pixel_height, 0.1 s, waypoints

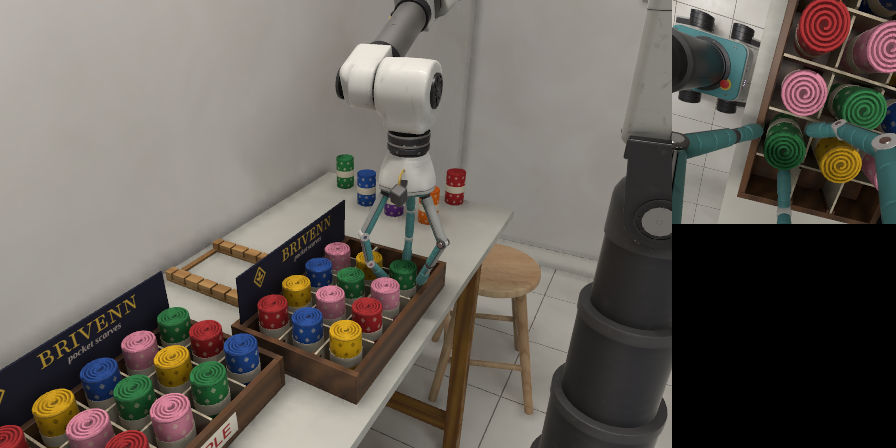R 98 453 714, 0 100 2, -71 -1 71, 53, tips 0 -33 199, 29 17 200, -29 17 200. Base. Camera 531, -1 46 89, 100 2 0

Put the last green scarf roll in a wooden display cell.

R403247108500500500499t500500500i500500500m499501500 B500500500
